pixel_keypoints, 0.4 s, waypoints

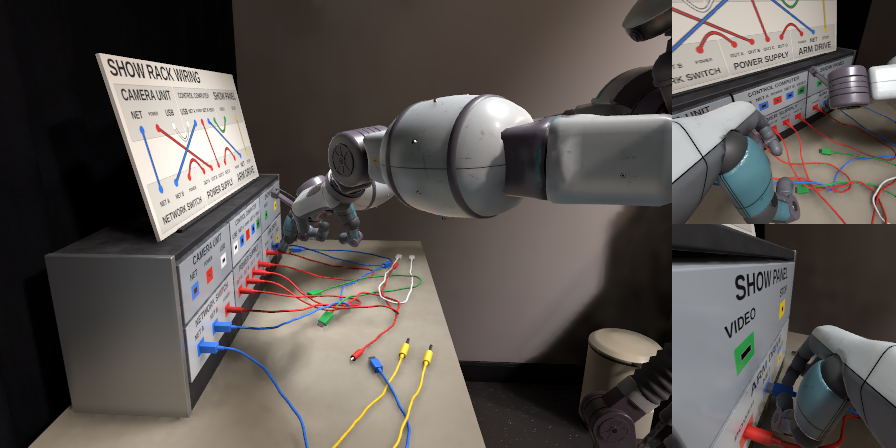R -147 66 1275, -44 81 38, 9 -38 92, 2, tips 25 41 133, 27 71 136, 9 56 78. L -10 35 888, 20 74 64, 91 11 -41, 21, tips 24 -30 133, 25 -87 135, 9 -55 93. Base. Camera 1275, -1 -96 -26

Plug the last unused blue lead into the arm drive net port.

R460481502441535505442532499t505526486i505476484m500500500 L479454500505529499482525501t500500500i500500500m500501500 B500500500
